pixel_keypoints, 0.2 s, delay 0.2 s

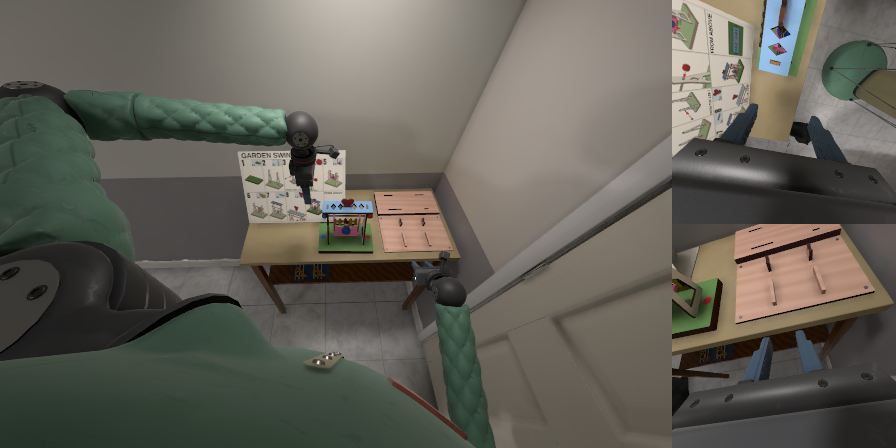R 315 151 838, -2 -21 98, 100 -2 2, 33. L -88 -104 721, 0 61 79, 0 79 -61, 70. Base. Head 23 52. Camera 816, 0 -61 -79

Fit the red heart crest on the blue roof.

done
